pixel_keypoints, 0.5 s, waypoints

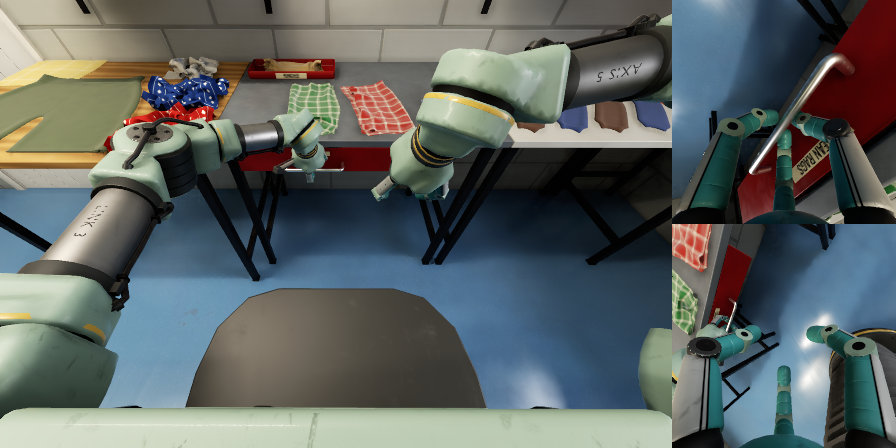R 123 -75 460, 0 15 99, -1 99 -15, 60, tips 0 -38 147, 32 19 147, -33 19 146. L -76 -170 782, 0 14 99, -86 -50 7, 15, tips 0 15 148, 14 -8 147, -14 -8 147. Base. Head 0 52. Camera 1205, 0 -62 -79

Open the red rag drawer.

R588397499564405500566471499i500500500m500500500 L471394500472416499478421500t500489499i496502499m510505500 B500500500
